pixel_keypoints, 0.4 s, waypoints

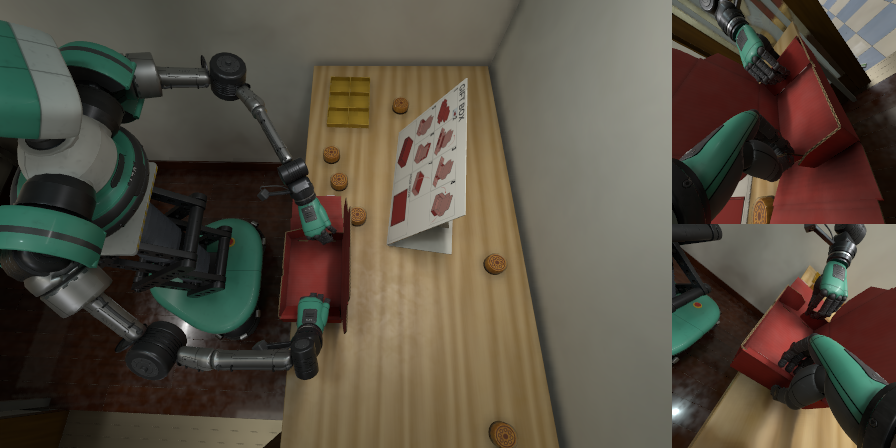R -70 244 919, 4 35 94, 1 -94 35, 29, tips 15 25 125, 21 69 125, 4 68 125, -12 69 121, -28 71 109. L -45 37 999, 30 40 87, -20 -86 46, 0, tips 15 -35 123, 21 -46 124, 2 -50 125, -12 -55 121, -28 -48 108. Base. Camera 1758, -3 -40 -92

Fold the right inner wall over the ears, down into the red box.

R470626518474647515475624513t500500500i500499500m500499500r500500500l500500500 L470492508484513508485522508t505468485i498517491m503512493r500502499l501499501 B500500500
